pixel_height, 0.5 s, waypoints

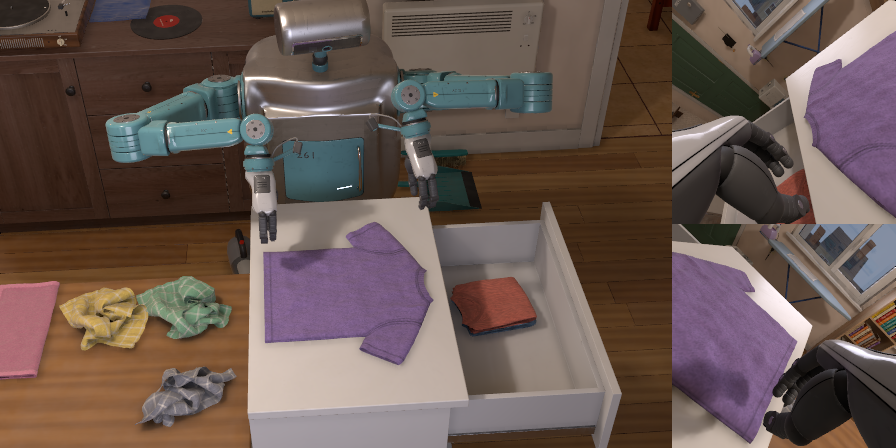R -168 1308 1520, 0 100 0, 5 0 -100, 19, tips 15 31 124, 21 63 124, 4 66 125. L 159 1270 1584, 0 100 0, -36 0 93, 35, tips 15 -22 125, 21 -71 125, 4 -71 125. Base. Camera 1600, -1 65 76, 100 2 0

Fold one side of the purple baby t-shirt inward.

R272249238500500500506t500496501i500503501m500502501 L372226239499478500499t500500500i500500501m500500500
